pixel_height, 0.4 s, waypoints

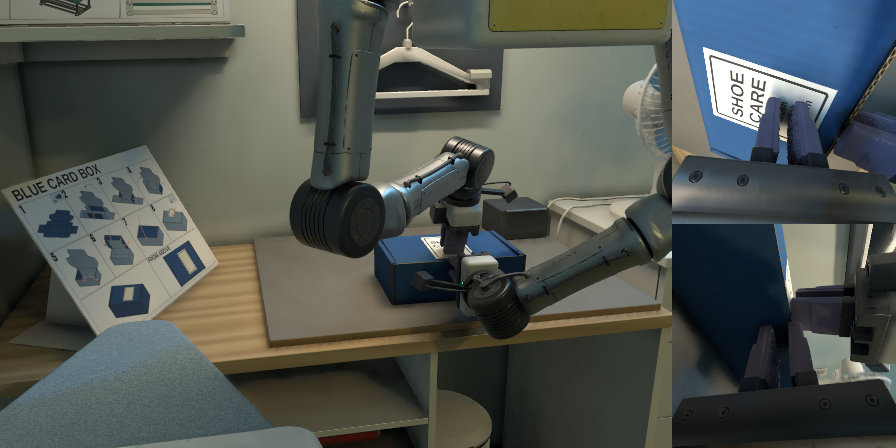R 216 395 1046, -14 0 99, 0 -100 0, 12. L 210 370 1108, -4 95 32, 13 32 -94, 12. Base. Camera 479, 0 28 96, 100 2 0

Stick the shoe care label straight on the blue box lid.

R461266086500500500540 L452242111498500500540 B500500500
